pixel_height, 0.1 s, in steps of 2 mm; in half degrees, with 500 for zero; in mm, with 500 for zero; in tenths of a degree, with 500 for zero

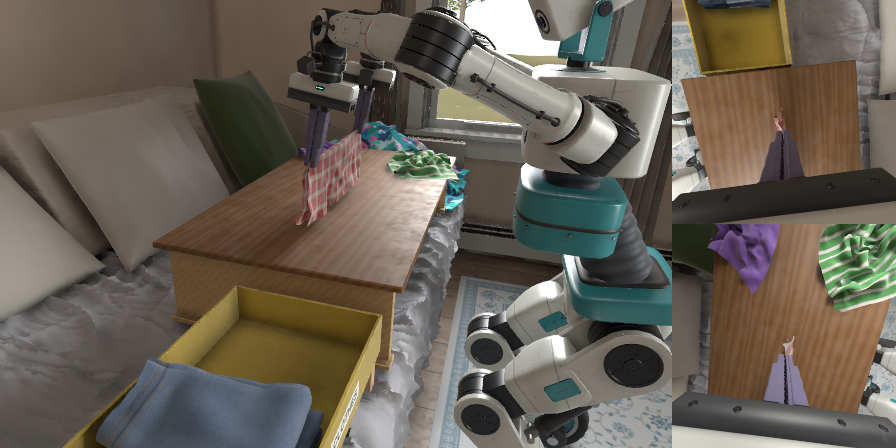R 67 257 1292, -16 99 5, 94 17 -31, 2. L -45 258 951, -16 99 5, -93 -17 31, 2. Base. Camera 1184, 1 39 92, 100 -2 0

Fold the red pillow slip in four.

R358127463500500500498 L311159463500500500498 B500500500
